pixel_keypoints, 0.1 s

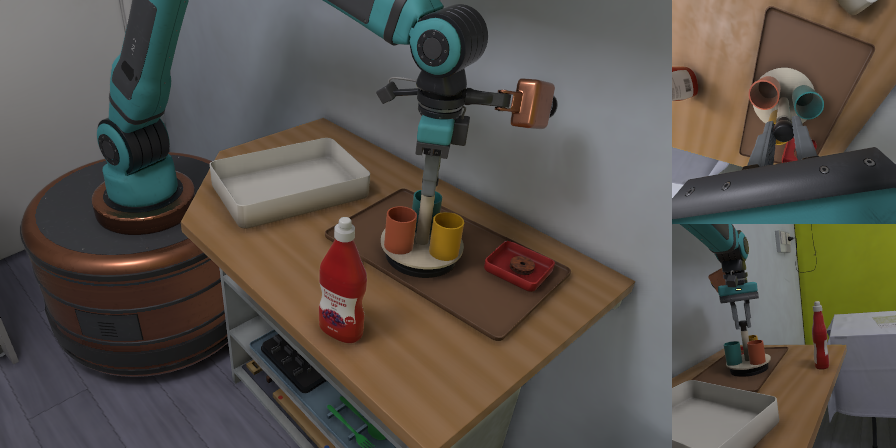R 149 -65 906, -2 83 56, 26 -54 80, 24. Camera 1287, 2 -82 -57

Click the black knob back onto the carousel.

R602329498592440509593430488
